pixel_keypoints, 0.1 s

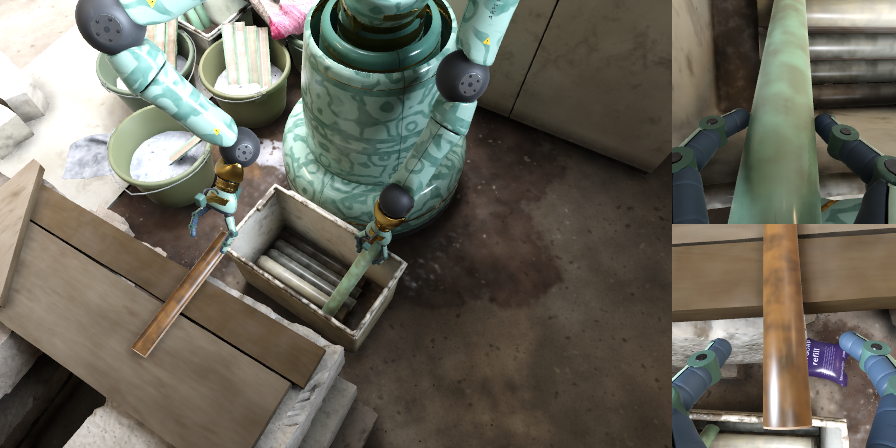R -221 28 841, -36 89 26, -86 -43 27, 54, tips 0 -32 96, 0 33 97. L 67 68 1046, -28 66 70, -77 -59 24, 31, tips 0 20 96, 0 -22 97. Camera 1136, -3 -48 -88

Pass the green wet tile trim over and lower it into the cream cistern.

R394428500391538499355508501t500499500i500501500 L549490499517529501543560496t500513500i500487499
